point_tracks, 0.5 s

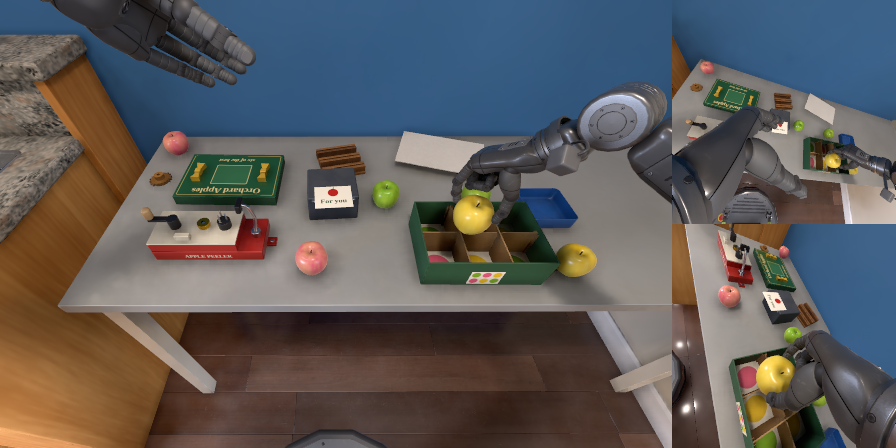R 245 -32 546, -3 72 69, -71 -50 50, 40, tips 16 9 125, 15 82 125, 6 45 63, -10 42 57, -21 41 52. L -97 -171 315, 81 37 46, 28 44 -85, 96, tips 15 12 123, 21 -106 124, 4 -106 125, -13 -107 122, -28 -104 102. Base. Head 0 46. Camera 572, 0 -66 -75
0: (502.4, 143.3, 0.462)
1: (491.3, 213.1, 0.531)
2: (459.7, 196.9, 0.560)
3: (0.016, 0.009, 0.125)
4: (0.015, 0.082, 0.125)
5: (0.006, 0.045, 0.063)
6: (-0.010, 0.042, 0.057)
7: (-0.021, 0.041, 0.052)
10: (103.0, -35.4, 0.260)
11: (240.7, 51.8, 0.266)
12: (238.2, 55.0, 0.365)
13: (0.015, 0.012, 0.123)
14: (0.021, -0.106, 0.124)
15: (0.004, -0.106, 0.125)
16: (-0.013, -0.107, 0.122)
17: (-0.028, -0.104, 0.102)
base: (0.000, 0.000, 0.000)
head: (-0.001, 0.798)

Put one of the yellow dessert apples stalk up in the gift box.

0: (528.1, 167.7, 0.493)
1: (510.5, 228.9, 0.564)
2: (487.3, 216.9, 0.586)
3: (0.016, 0.023, 0.124)
4: (0.016, 0.067, 0.124)
7: (-0.021, 0.042, 0.051)
10: (103.9, -35.6, 0.260)
11: (241.7, 51.9, 0.266)
12: (238.8, 55.0, 0.365)
head: (-0.002, 0.799)
